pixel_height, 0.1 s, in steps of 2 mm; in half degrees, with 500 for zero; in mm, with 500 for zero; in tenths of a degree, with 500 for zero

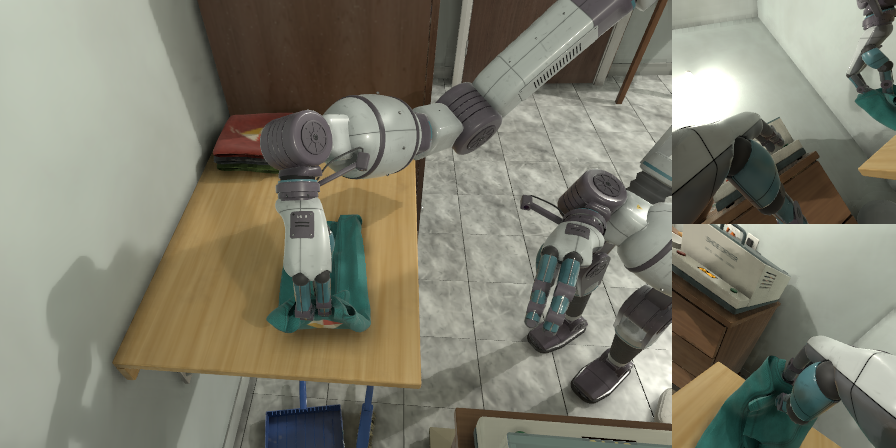R -69 589 394, 0 99 -15, -3 -15 -99, 0, tips 22 50 151, 30 70 154, 6 68 153. L 265 610 365, -40 61 -68, 31 79 53, 114, tips 22 10 153, 30 -125 155, 6 -126 154. Base. Camera 1491, -5 72 69, 100 7 0

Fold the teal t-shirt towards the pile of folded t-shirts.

R318300451501500501500t502522491i499484494m501495498 L537315441500500500501t500500500m500500500 B500500500
